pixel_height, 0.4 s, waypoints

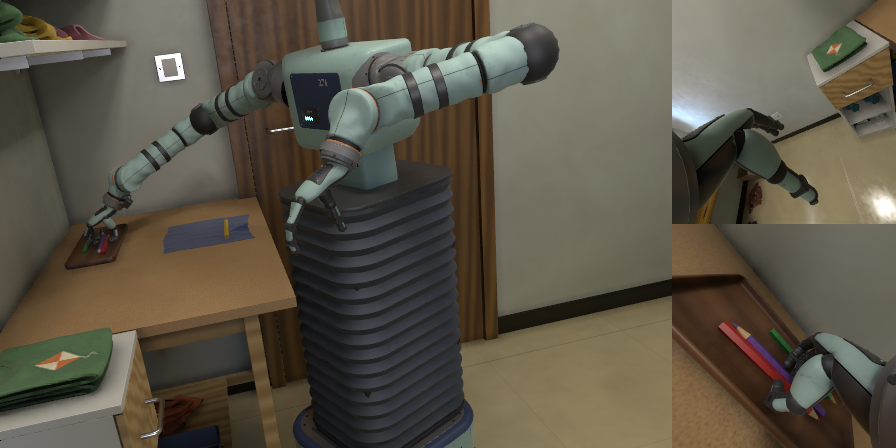R -735 525 1604, -1 100 0, -96 0 -27, 11, tips 14 22 90, 15 55 90, 5 36 61. L -64 310 877, 0 100 0, 78 0 62, 81, tips 13 10 103, 18 -89 104, 3 -89 105. Base. Camera 534, -4 32 95, 99 11 0

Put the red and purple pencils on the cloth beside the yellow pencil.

R103243009500500500506t499497501i499505501m500500501 L316234225 B500500500
